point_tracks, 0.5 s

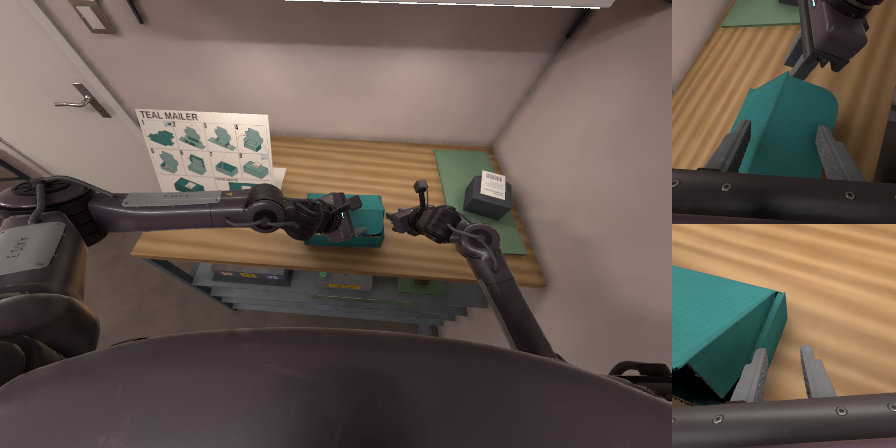R 182 -31 715, -25 -16 95, 94 -29 19, 32. L 59 -21 628, 60 -6 80, 24 97 -11, 64. Base. Head 3 58. Camera 692, 0 -53 -85
0: (417.4, 218.4, 0.600)
1: (386.8, 215.2, 0.710)
2: (401.9, 210.3, 0.720)
10: (329.6, 217.0, 0.532)
11: (361.0, 230.5, 0.623)
12: (353.2, 200.3, 0.632)
base: (0.000, 0.000, 0.000)
head: (0.044, 1.012)

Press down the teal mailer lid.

0: (414.4, 188.4, 0.629)
1: (383.6, 198.1, 0.739)
2: (406.1, 191.9, 0.754)
10: (329.5, 216.8, 0.532)
11: (360.9, 230.1, 0.624)
12: (353.0, 199.9, 0.633)
